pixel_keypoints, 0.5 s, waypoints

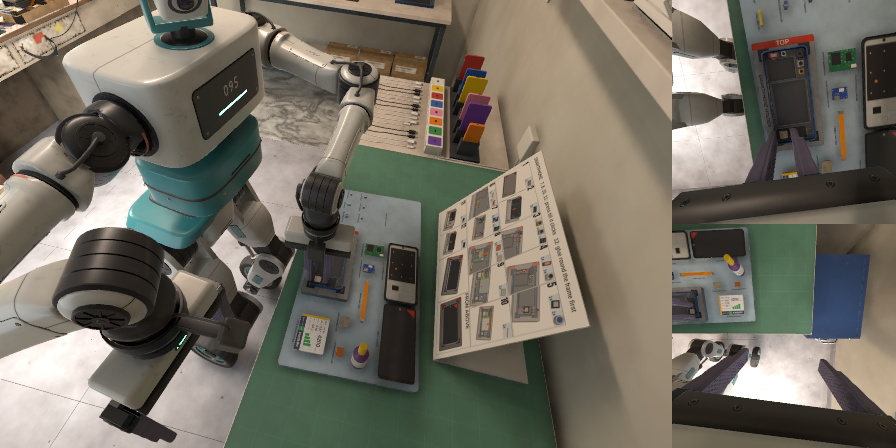R -185 206 454, -6 64 77, -35 70 -62, 128. L -40 115 761, -7 64 77, 98 17 -6, 25. Base. Camera 1505, 6 -64 -77

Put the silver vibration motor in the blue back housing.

R335677502 L494487535499539531483535530 B500500500
